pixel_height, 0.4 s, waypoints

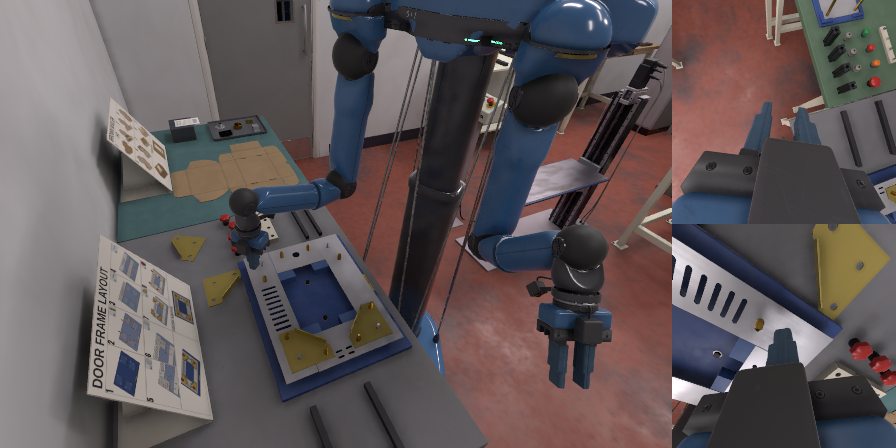R -218 770 729, 0 100 0, -93 0 37, 0. L 411 576 295, -1 81 -58, -100 0 1, 30. Base. Camera 861, 2 64 77, 100 -3 0

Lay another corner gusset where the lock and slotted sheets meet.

R235267089500498500530 L568377285 B500500500
